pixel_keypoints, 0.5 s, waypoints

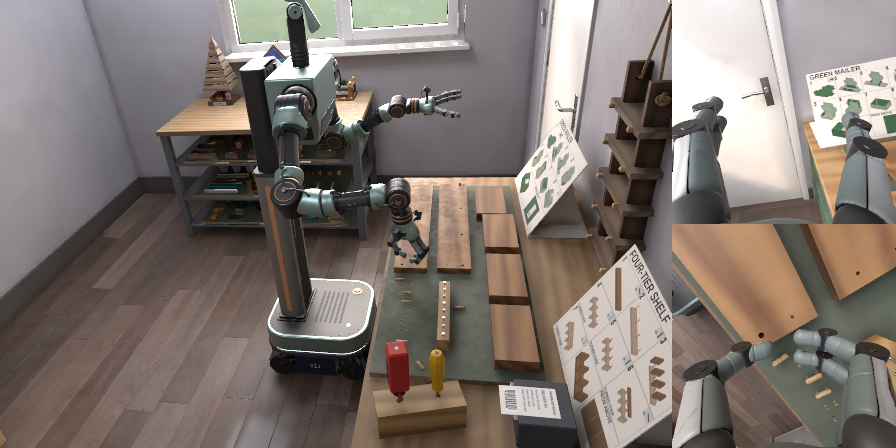R 222 105 1587, 21 80 56, 77 22 -60, 19, tips 0 -18 129, 12 18 130, -12 17 130. L 478 -472 2076, 97 2 -25, -19 71 -68, 126, tips 0 75 145, 12 -74 147, -12 -74 147. Base. Camera 1784, -10 -86 -51

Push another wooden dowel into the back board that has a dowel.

R563520492557567489571574487t500500500i500499501m500499501 L589322500 B500500500
